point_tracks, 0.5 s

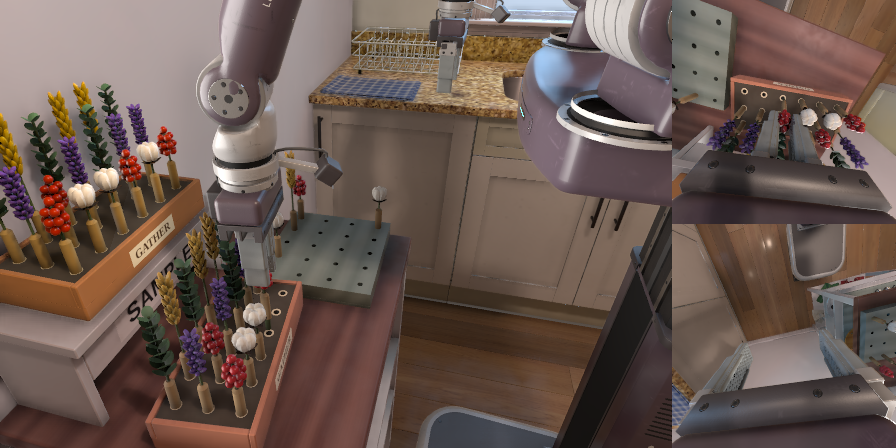R 234 -303 958, 1 84 54, -32 51 -80, 94. L -93 56 565, 2 84 54, -13 53 -83, 19. Base. Camera 511, -1 -84 -54
0: (453.9, 16.7, 0.894)
1: (449.7, 72.0, 1.004)
2: (443.0, 86.2, 0.913)
10: (248.2, 181.5, 0.501)
11: (255.4, 277.9, 0.549)
12: (263.8, 258.7, 0.581)
base: (0.000, 0.000, 0.000)

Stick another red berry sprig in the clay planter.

10: (248.1, 183.8, 0.506)
11: (255.4, 278.7, 0.555)
12: (263.3, 260.6, 0.585)
